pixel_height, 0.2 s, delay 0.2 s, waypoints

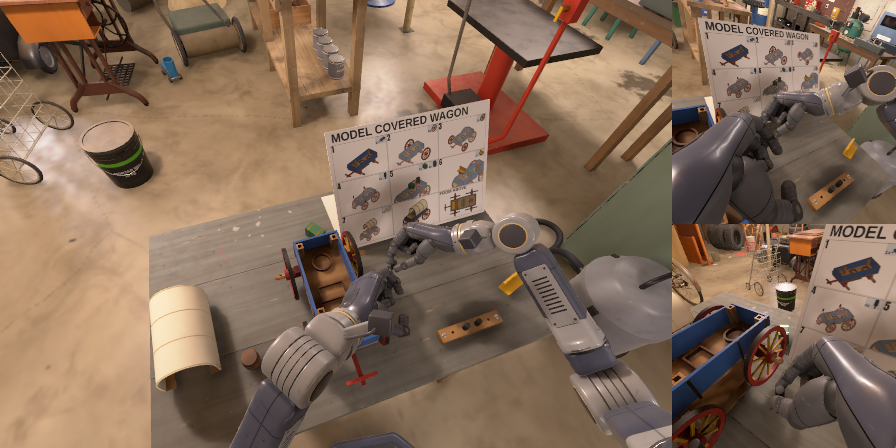R 137 615 341, -53 79 -32, -56 -4 83, 0, tips 14 37 124, 17 58 125, 7 45 63, -10 43 56, -22 42 51. L 126 533 213, 77 64 4, 6 0 -100, 20, tips 16 -22 107, 17 -71 108, 6 -43 74, -10 -40 66, -22 -39 60. Base. Camera 731, 1 81 58, 100 -2 0

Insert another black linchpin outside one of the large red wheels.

R364243123502501502500t505525489i503476489m500500500r500500500l500500500 L403305199500500500499t500500500i500500500m500500499r500500500l500500499 B500500500
